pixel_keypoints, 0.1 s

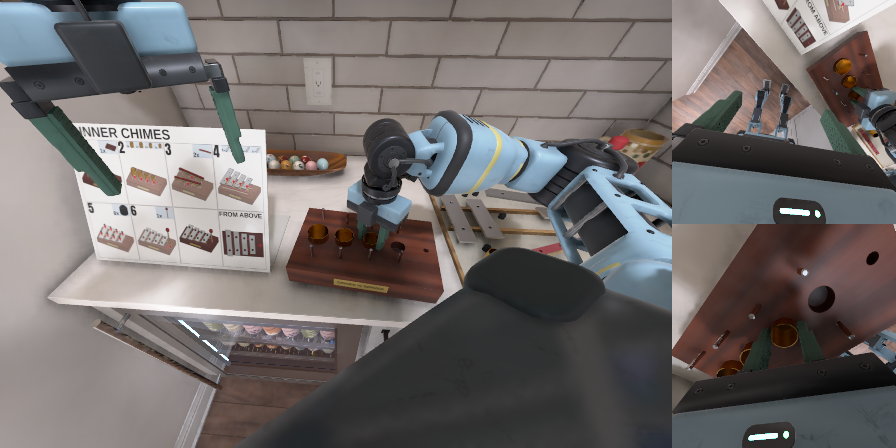R 78 31 492, -1 71 70, 77 46 -45, 37. L -167 -63 236, 0 71 71, 86 -36 36, 110. Base. Camera 440, 0 -71 -71

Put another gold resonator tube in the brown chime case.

R542454502523510505547531498 L254172501
